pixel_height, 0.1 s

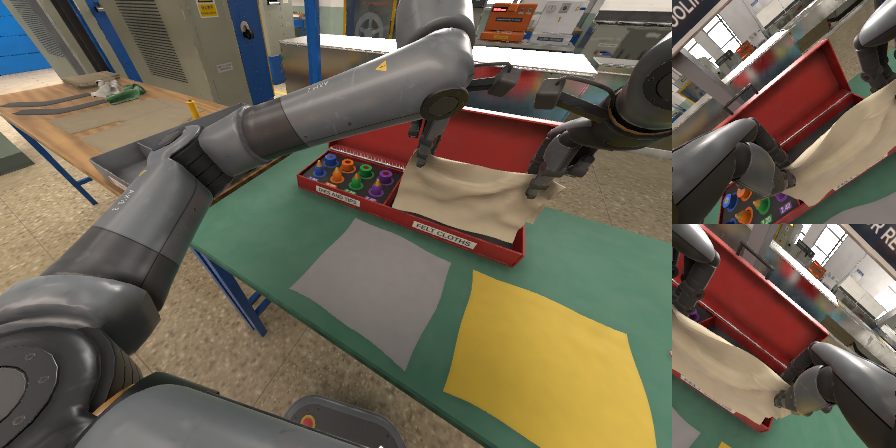R 327 223 302, 0 100 0, 51 0 86, 0, tips 16 42 124, 24 56 125, 6 56 125, -14 43 57. L 171 219 397, 0 100 -1, -50 -1 -86, 0, tips 16 -36 124, 24 -51 125, 6 -51 125, -14 -43 57. Base. Head 14 46. Camera 418, 0 72 70, 100 0 0

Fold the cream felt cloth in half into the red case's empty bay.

R534185198t503518493i499491497m500491495r500499500 L423154202t502481493i499510496m500508496r500501500 B500500500
